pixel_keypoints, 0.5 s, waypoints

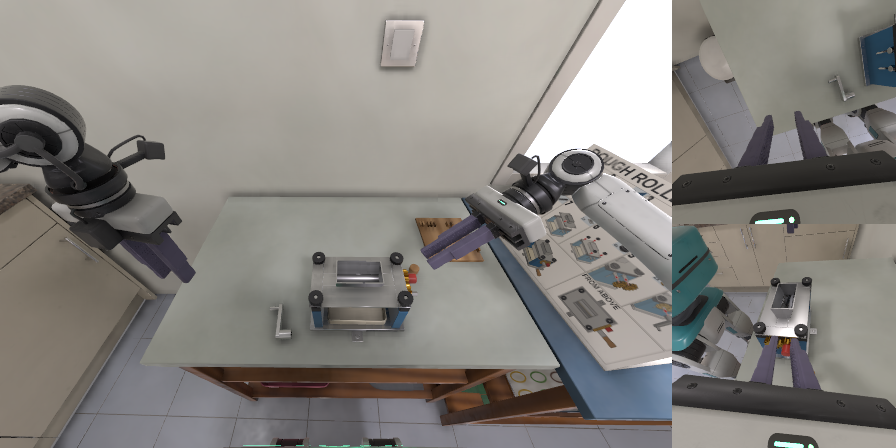R 192 65 448, -76 58 30, -7 -53 85, 22. L -290 86 403, 0 70 72, 98 14 -14, 37. Base. Head 0 46. Camera 526, 0 -70 -72

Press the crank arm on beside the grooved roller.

R594503314547577422536546391 L296501500 B500500500 E499500
